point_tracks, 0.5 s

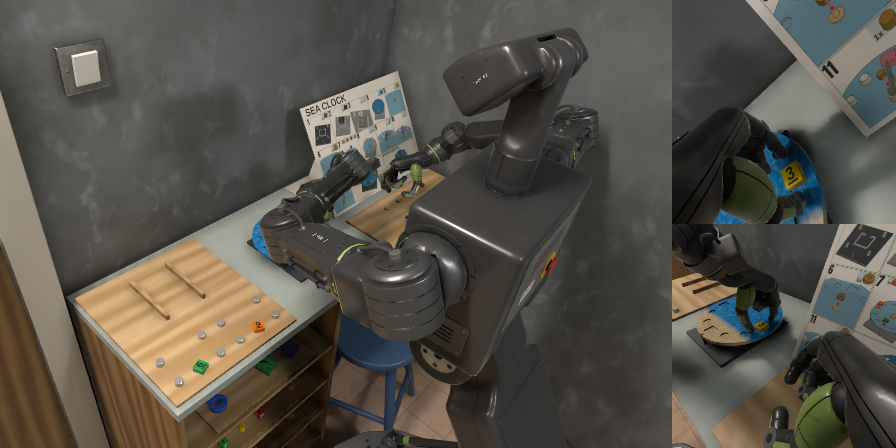R 153 -71 1379, -30 95 -2, -95 -30 10, 13, tips 17 27 107, 17 67 108, 6 43 74, -10 40 66, -21 39 60. L -51 -17 1349, -12 82 56, 72 47 -52, 23, tips 15 -22 125, 15 -76 125, 6 -44 73, -10 -40 64, -21 -39 58. Base. Camera 864, 9 -79 -61
0: (408.1, 151.3, 1.381)
1: (400.2, 197.3, 1.377)
2: (388.0, 193.5, 1.380)
3: (0.017, 0.027, 0.107)
4: (0.017, 0.067, 0.108)
5: (0.006, 0.043, 0.074)
6: (-0.010, 0.040, 0.066)
7: (-0.021, 0.039, 0.060)
10: (319.8, 174.9, 1.282)
11: (320.6, 220.0, 1.338)
12: (308.8, 212.3, 1.360)
13: (0.015, -0.022, 0.125)
14: (0.015, -0.076, 0.125)
15: (0.006, -0.044, 0.073)
16: (-0.010, -0.040, 0.064)
17: (-0.021, -0.039, 0.058)
base: (0.000, 0.000, 0.000)

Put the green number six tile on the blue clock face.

0: (408.1, 151.3, 1.382)
1: (400.3, 197.3, 1.377)
2: (387.8, 193.5, 1.380)
4: (0.018, 0.067, 0.108)
5: (0.006, 0.044, 0.074)
10: (311.2, 169.9, 1.220)
11: (312.6, 217.0, 1.278)
12: (300.8, 209.7, 1.298)
14: (0.015, -0.071, 0.126)
15: (0.006, -0.044, 0.074)
16: (-0.010, -0.040, 0.066)
